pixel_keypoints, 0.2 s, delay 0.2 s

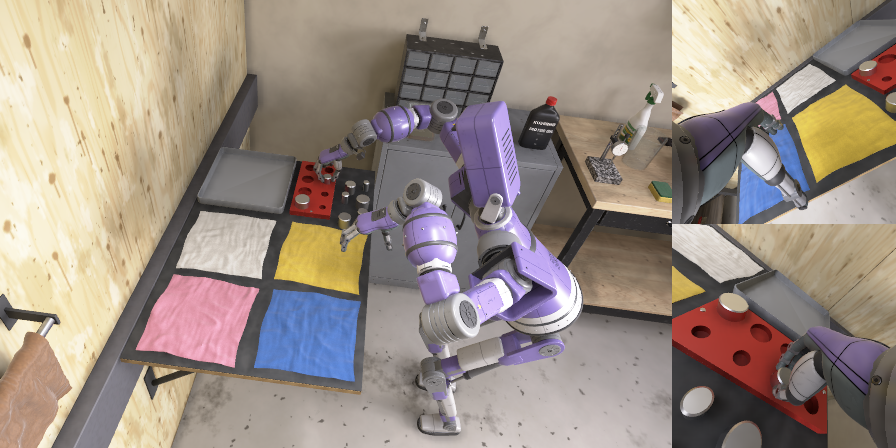R -30 -164 1686, -9 72 69, -99 -12 0, 21, tips 14 29 124, 24 65 125, 6 66 125, -10 43 56. L 82 53 1243, -9 72 69, 99 12 0, 96, tips 15 12 123, 21 -106 124, 4 -106 125, -13 -107 122. Base. Camera 1980, 9 -72 -69

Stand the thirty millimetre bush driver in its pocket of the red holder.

R494389500498431500484429500t500498500i500503500m500503500r500499500 B500500500
